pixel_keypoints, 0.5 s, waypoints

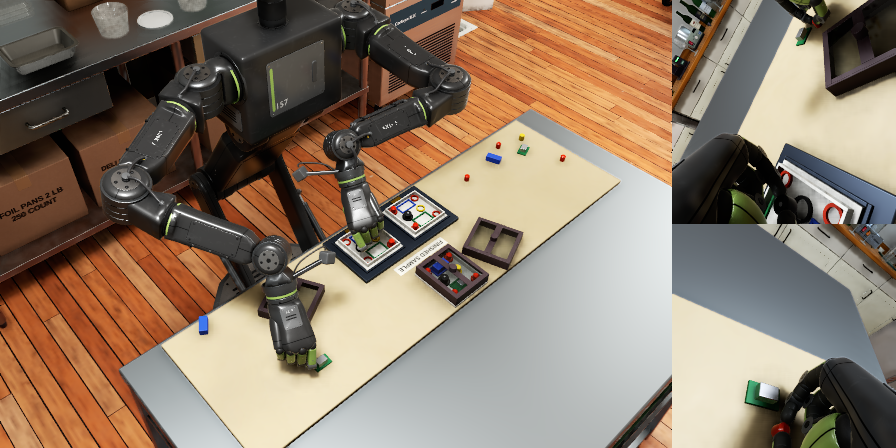R -64 259 1289, 0 69 72, 36 67 -65, 2, tips 17 34 106, 19 57 108, 6 45 64, -10 43 58, -22 41 52. L 59 41 1459, 21 65 73, -19 -70 68, 5, tips 17 -32 106, 18 -60 108, 6 -44 64, -10 -42 57, -22 -41 52. Base. Camera 1122, 0 -70 -72

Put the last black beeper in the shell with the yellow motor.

R464643500465692499468702501t500502499i501496498m500500500r500499499l500500500 L515476506524526504526535507t500498499i502505497m500500501r500500500l500500500 B500500500
